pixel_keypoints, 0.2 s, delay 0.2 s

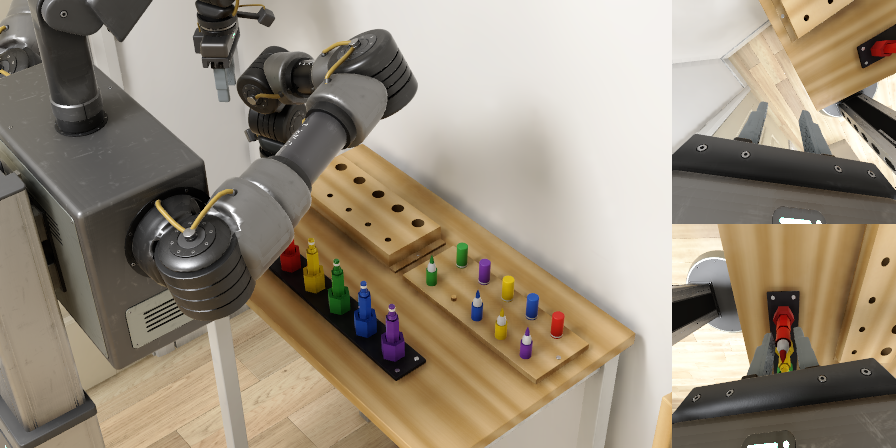R -83 -9 1910, 4 77 63, 65 -50 57, 28. L -197 -248 2024, 5 77 64, -11 64 -76, 45. Base. Camera 1316, -5 -77 -64

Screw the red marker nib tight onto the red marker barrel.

R445405500454504497448479502 L383207500 B500500500
